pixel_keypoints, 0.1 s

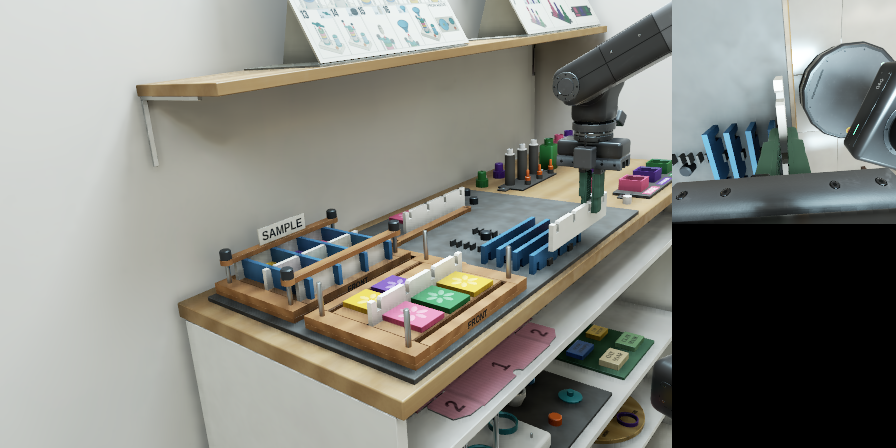R 461 -34 1077, 10 95 31, 72 15 -68, 7. Base. Camera 414, -9 -95 -30

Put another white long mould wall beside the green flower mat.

R746351469738451468749453472 B500500500
